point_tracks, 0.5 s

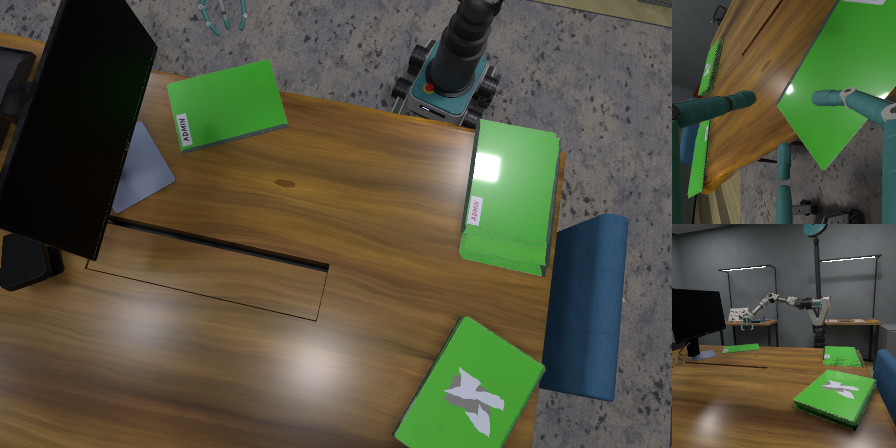R -308 -563 1430, 23 94 23, -13 -21 97, 64, tips 0 -39 200, 33 19 200, -33 19 200. Base. Camera 1418, 1 -25 -97
0: (215.7, -17.3, 1.402)
1: (226.5, 24.3, 1.389)
2: (228.8, 29.4, 1.471)
3: (0.000, -0.039, 0.200)
4: (0.033, 0.019, 0.200)
5: (-0.033, 0.019, 0.200)
base: (0.000, 0.000, 0.000)

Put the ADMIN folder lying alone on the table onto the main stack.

0: (218.7, -8.4, 1.441)
1: (229.3, 32.0, 1.428)
2: (231.4, 36.7, 1.510)
4: (0.033, 0.019, 0.199)
5: (-0.034, 0.020, 0.200)
